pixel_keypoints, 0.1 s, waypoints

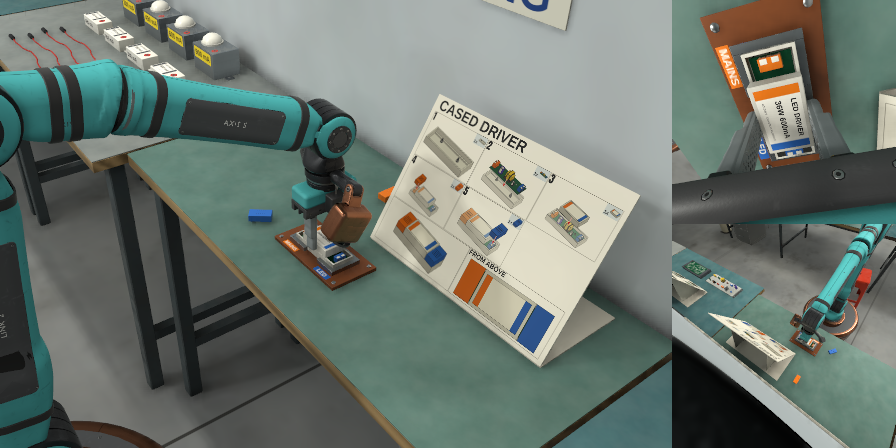R -22 24 1323, -1 82 58, 81 -33 49, 45. Camera 823, 1 -82 -58

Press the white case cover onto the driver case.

R488436500475526502500510499
